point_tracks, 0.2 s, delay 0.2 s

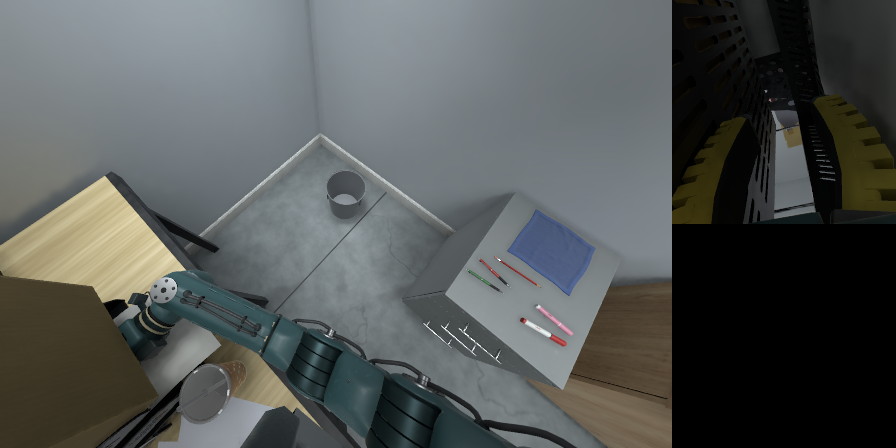R -459 297 415, -67 70 -24, 2 34 94, 43. Base. Camera 660, 0 -36 -93
0: (144.4, 330.3, 0.444)
1: (68.3, 389.0, 0.386)
2: (104.1, 377.8, 0.445)
base: (0.000, 0.000, 0.000)

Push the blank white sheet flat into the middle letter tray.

0: (165.6, 310.9, 0.458)
1: (97.6, 365.0, 0.403)
2: (129.0, 356.4, 0.462)
